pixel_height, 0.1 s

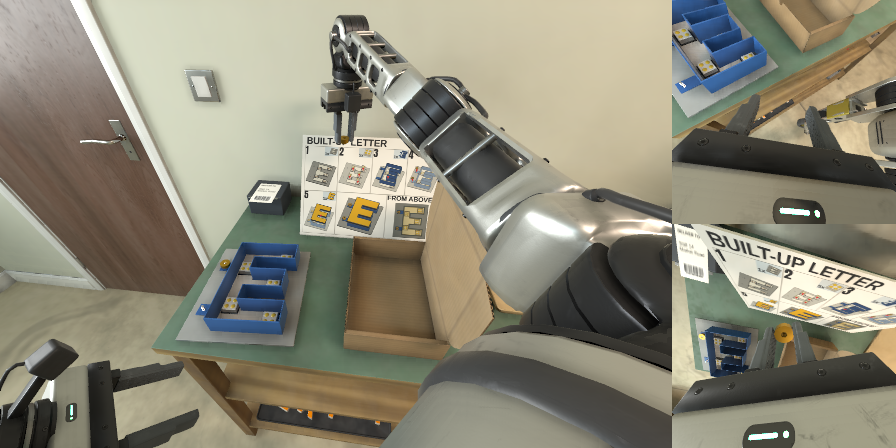R 21 229 634, -4 99 10, 94 0 35, 24. L -210 387 115, 59 65 48, 63 0 -78, 64. Base. Head -39 39. Camera 526, 0 63 78, 100 0 0

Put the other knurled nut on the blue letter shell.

R336138294500500500476 L178393139
